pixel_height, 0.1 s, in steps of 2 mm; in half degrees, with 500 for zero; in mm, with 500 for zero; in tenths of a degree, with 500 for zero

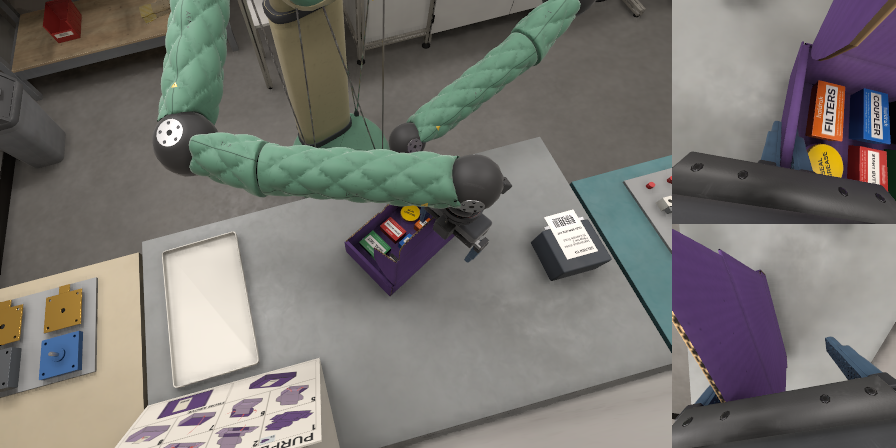R 169 725 292, 0 100 -1, 66 -1 -75, 110. L 189 923 460, 38 82 -43, -75 0 -66, 9. Base. Camera 1802, -7 91 41, 100 8 0

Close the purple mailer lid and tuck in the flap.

R438231533499500498500 L432206436499500499496 B500500500
